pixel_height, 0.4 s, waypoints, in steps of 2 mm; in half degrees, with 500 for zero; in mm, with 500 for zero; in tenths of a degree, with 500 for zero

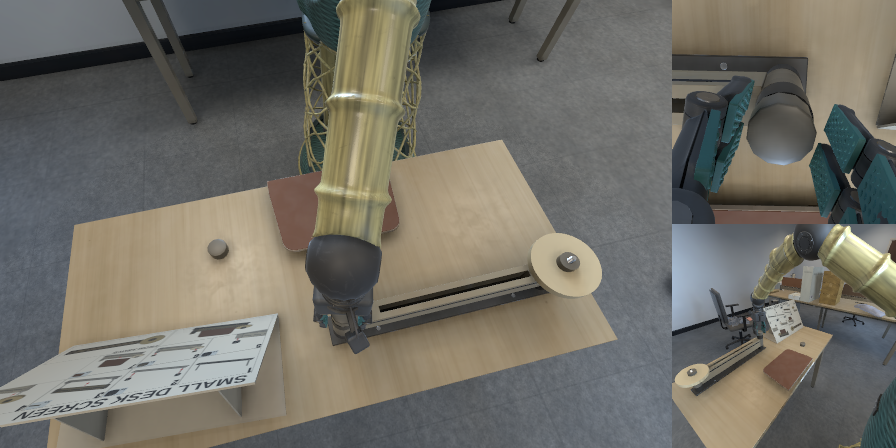R 3 607 146, 0 100 -1, -100 0 4, 52. Base. Camera 1507, -1 89 46, 100 1 0

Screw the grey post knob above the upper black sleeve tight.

R342311450500409500500 B500500500
